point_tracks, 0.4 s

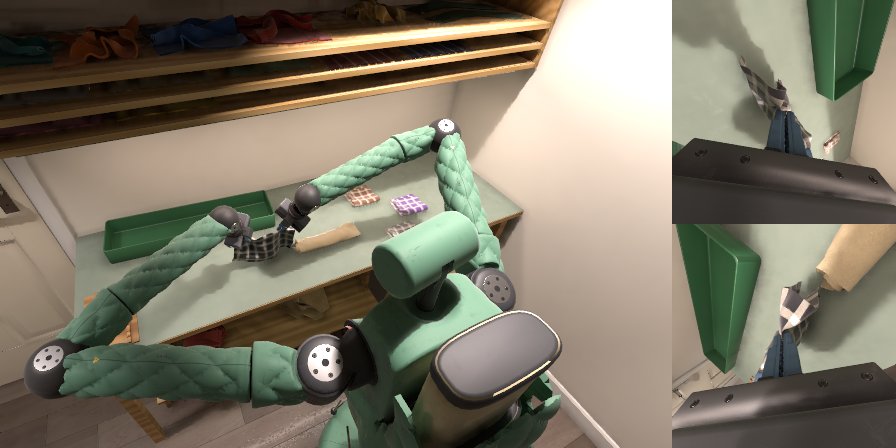R -196 16 1309, -52 47 71, 75 65 12, 2. L -307 49 1265, 9 28 95, 21 -94 26, 2. Base. Camera 1045, 4 -74 -68
0: (295.1, 211.0, 1.223)
1: (278.0, 225.6, 1.307)
2: (282.7, 229.5, 1.310)
10: (234.0, 227.8, 1.151)
11: (247.3, 234.1, 1.268)
12: (245.6, 240.2, 1.263)
base: (0.000, 0.000, 0.000)

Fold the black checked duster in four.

0: (299.1, 208.5, 1.240)
1: (278.0, 224.8, 1.308)
2: (282.7, 228.0, 1.314)
10: (231.1, 227.1, 1.158)
11: (250.1, 232.7, 1.272)
12: (247.6, 237.9, 1.270)
